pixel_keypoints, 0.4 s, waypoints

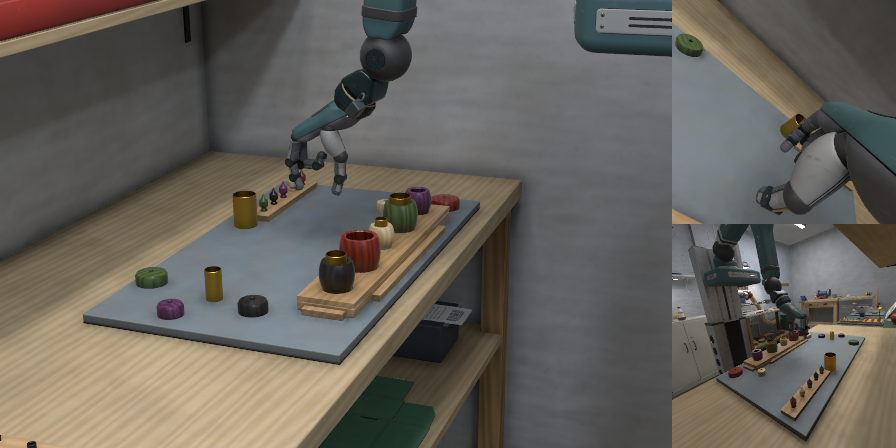R -29 -62 1744, 3 95 32, -88 -13 45, 33, tips 15 14 124, 15 80 125, 6 43 74. Base. Camera 623, -2 -95 -33

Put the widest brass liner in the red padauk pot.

R408326553426437552397430553t500500500i500500500m500500500 B500500500
